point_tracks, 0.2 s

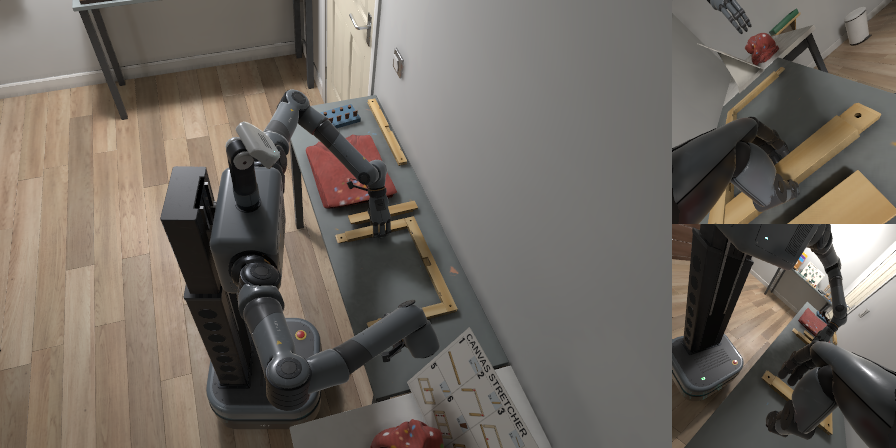R 152 320 1497, -2 60 80, -33 -76 57, 48, tips 16 15 123, 26 79 125, 6 79 125, -16 80 121. L 141 19 1947, -1 60 80, -25 -78 58, 29, tips 17 -23 123, 26 -69 125, 6 -69 124, -14 -68 121. Base. Camera 1575, 2 -61 -79
0: (394.2, 318.3, 1.401)
1: (394.5, 349.1, 1.477)
2: (385.1, 327.6, 1.516)
3: (0.016, 0.015, 0.123)
4: (0.026, 0.079, 0.125)
5: (0.006, 0.079, 0.125)
6: (-0.016, 0.080, 0.121)
10: (376.4, 207.7, 1.851)
11: (372.1, 223.0, 1.962)
12: (376.0, 233.7, 1.933)
13: (0.017, -0.023, 0.123)
14: (0.026, -0.069, 0.125)
15: (0.006, -0.069, 0.124)
16: (-0.014, -0.068, 0.121)
base: (0.000, 0.000, 0.000)

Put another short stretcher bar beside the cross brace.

0: (394.6, 318.3, 1.401)
1: (394.8, 349.0, 1.478)
2: (385.4, 327.7, 1.516)
4: (0.027, 0.079, 0.125)
10: (376.9, 207.9, 1.854)
11: (373.1, 224.7, 1.960)
12: (375.9, 232.2, 1.940)
13: (0.021, -0.054, 0.112)
14: (0.024, -0.050, 0.119)
15: (0.006, -0.060, 0.121)
16: (-0.014, -0.064, 0.119)
